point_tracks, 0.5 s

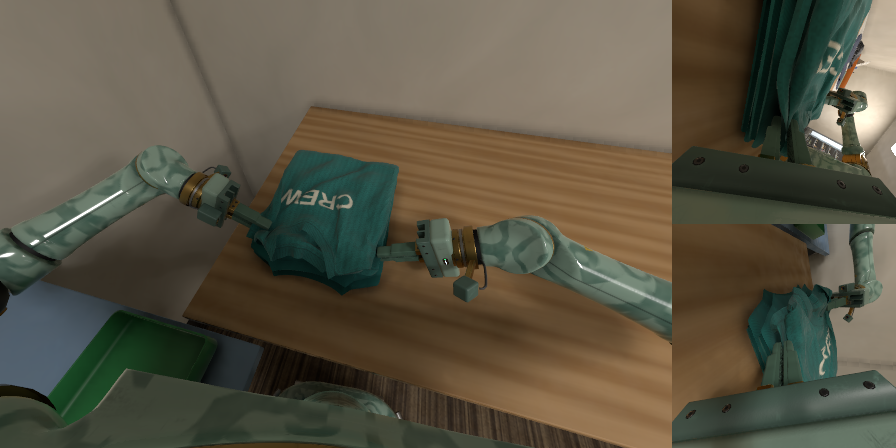R 94 57 442, -85 14 51, -47 -63 -61, 2. L -151 4 479, 83 49 27, 50 -43 -75, 10. Base. Head 9 54. Camera 448, 0 -58 -81
0: (452.9, 247.6, 0.381)
1: (385.8, 255.9, 0.449)
2: (381.8, 249.5, 0.436)
10: (206.1, 194.9, 0.447)
11: (264.6, 221.5, 0.468)
12: (260.8, 227.7, 0.490)
base: (0.000, 0.000, 0.000)
head: (0.150, 0.948)

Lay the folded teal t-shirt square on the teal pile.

0: (453.0, 247.6, 0.381)
1: (387.1, 258.1, 0.454)
2: (380.4, 247.3, 0.431)
10: (205.5, 195.1, 0.446)
11: (263.9, 222.1, 0.468)
12: (260.5, 227.7, 0.488)
